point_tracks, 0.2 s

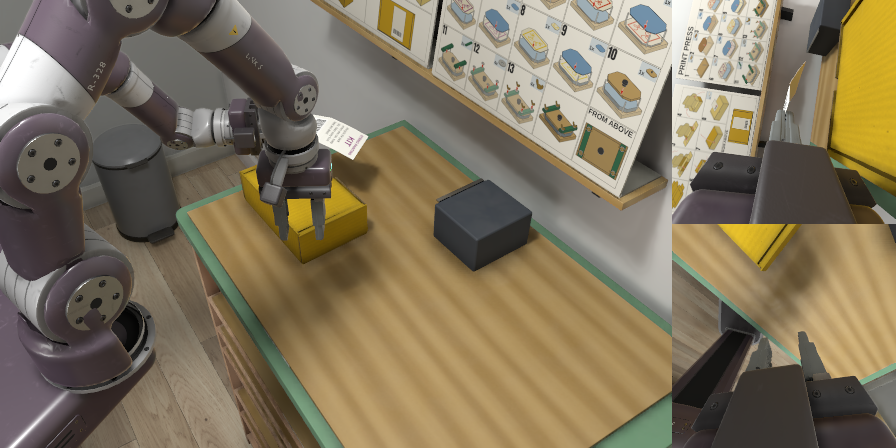R -49 6 947, 6 74 67, 100 -1 -7, 40. L -66 -179 1204, 100 -1 -6, 5 74 67, 0. Base. Camera 814, -6 -74 -67
0: (292.6, 159.1, 0.867)
1: (280.1, 227.1, 0.949)
2: (321.8, 226.6, 0.945)
10: (233.7, 126.3, 1.212)
11: (299.4, 129.4, 1.211)
12: (298.4, 120.0, 1.198)
base: (0.000, 0.000, 0.000)

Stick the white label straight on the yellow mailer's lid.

0: (292.4, 159.5, 0.866)
1: (279.9, 227.5, 0.948)
2: (321.6, 227.0, 0.944)
10: (227.2, 137.5, 1.178)
11: (294.8, 136.5, 1.194)
12: (294.1, 127.0, 1.181)
